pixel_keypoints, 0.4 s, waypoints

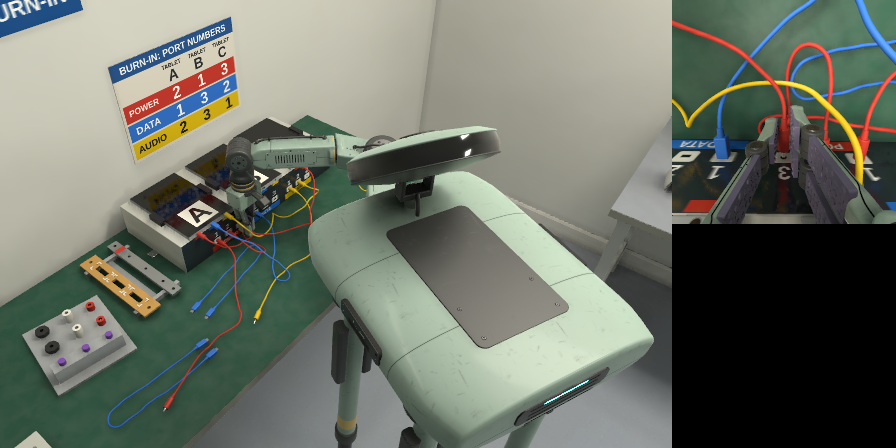R -249 7 1582, -2 74 67, -61 52 -60, 10. Base. Camera 1125, 1 -74 -67

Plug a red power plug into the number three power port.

R406451502413497500407502504 B500500500
